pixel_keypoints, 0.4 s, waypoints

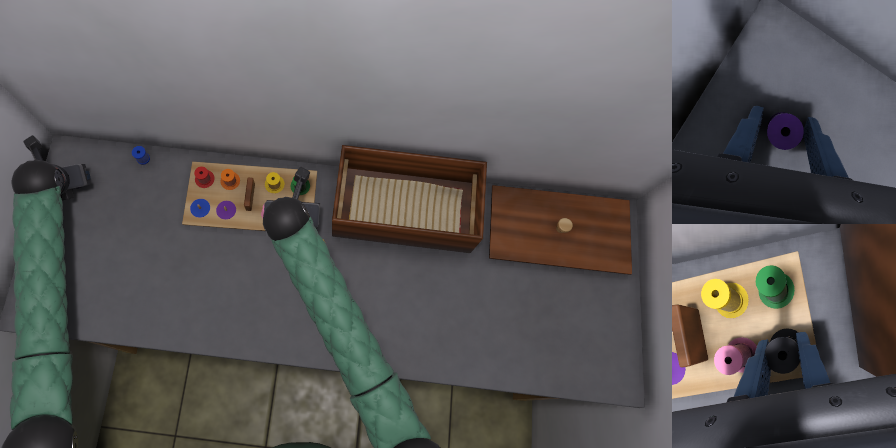R -88 -34 1308, 2 -13 99, 100 6 -1, 28. L -604 -106 1358, -10 -12 99, 98 -21 7, 44. Camera 1288, 1 -30 -95

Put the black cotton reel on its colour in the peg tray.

R456487508451477507469479507 L220434500
